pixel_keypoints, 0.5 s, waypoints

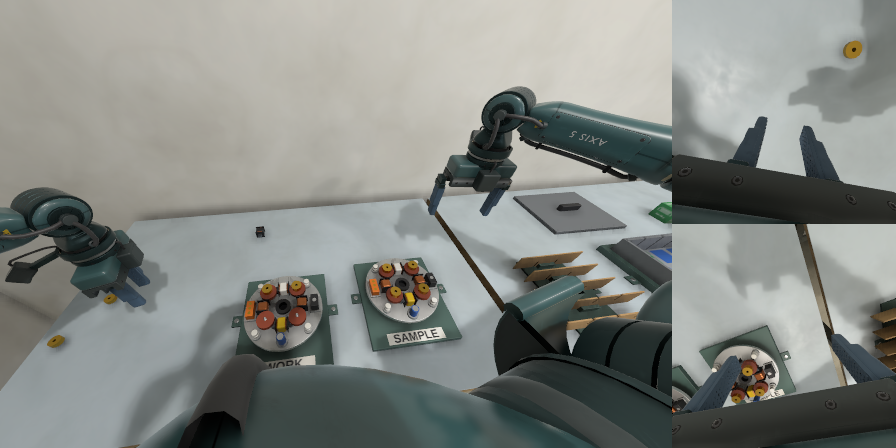R 280 -34 509, -1 73 68, 100 2 0, 110. L -405 137 462, 0 74 67, -40 -61 68, 41. Base. Camera 1297, 0 -74 -68

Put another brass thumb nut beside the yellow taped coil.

R645403500 L218544595259584564267606599 B500500500
